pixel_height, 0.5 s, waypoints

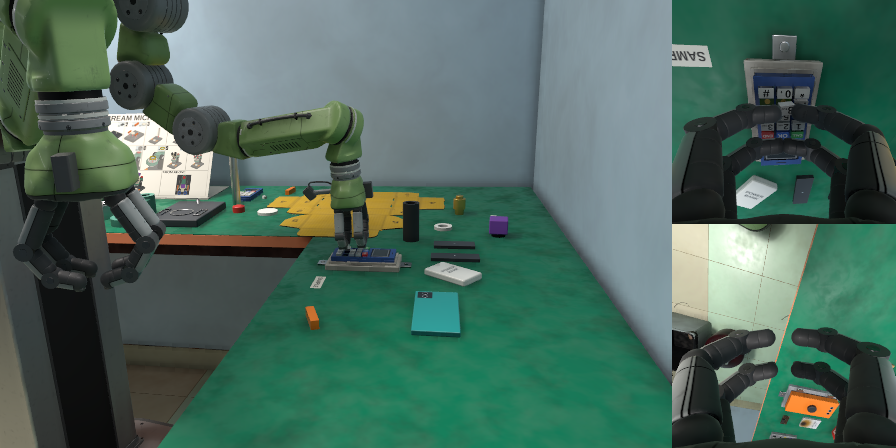R -237 197 514, 0 100 0, 99 0 11, 14, tips 18 -15 130, 18 15 130, -18 14 130, -18 -14 130. L 27 358 1101, 9 99 6, 16 -8 98, 8, tips 18 14 133, 18 -10 129, -18 -6 130, -18 6 130. Base. Camera 398, -1 27 96, 100 3 0

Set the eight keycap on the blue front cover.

R100284200500500500501t500499500i500500500m500500500r500500500 L354250030508499500492t500494496i500504499m500503498r500497498 B500500500
